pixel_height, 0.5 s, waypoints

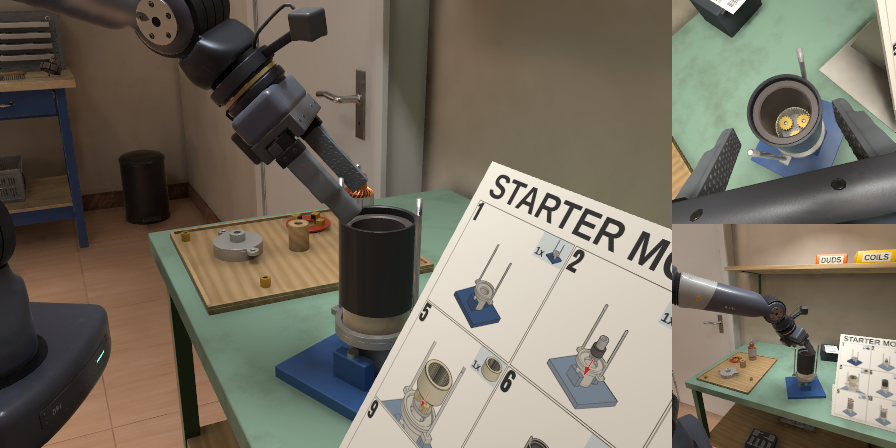R 12 185 582, 67 74 -7, -10 0 -99, 85. Camera 394, 0 35 94, 100 1 0

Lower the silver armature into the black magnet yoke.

R338180219500500500500
